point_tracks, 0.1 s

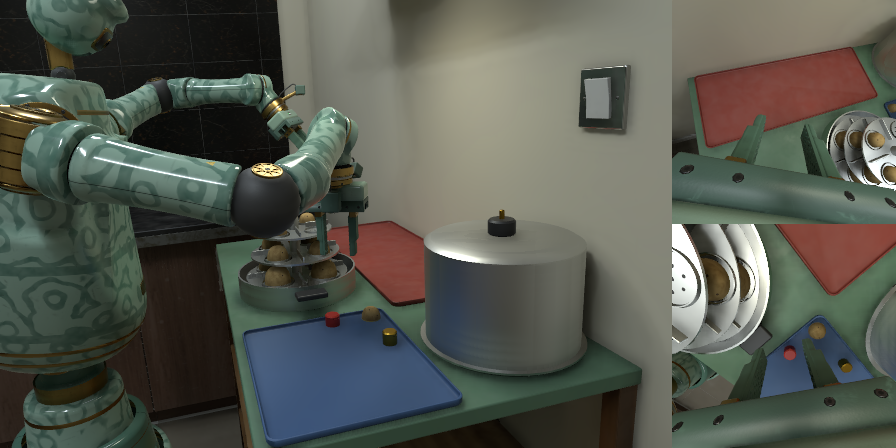R 5 44 948, 5 97 25, 97 1 -25, 45. L -64 -187 1317, 67 74 5, -22 26 -94, 44. Base. Camera 399, -6 -97 -24
0: (334.0, 182.9, 0.918)
1: (320.7, 246.7, 0.956)
2: (354.6, 247.4, 0.940)
10: (278.5, 115.1, 1.311)
11: (306.7, 151.8, 1.287)
12: (313.4, 148.6, 1.347)
base: (0.000, 0.000, 0.000)

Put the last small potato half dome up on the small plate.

0: (352.2, 204.0, 0.903)
1: (338.4, 268.1, 0.941)
2: (373.2, 269.0, 0.924)
base: (0.000, 0.000, -0.001)
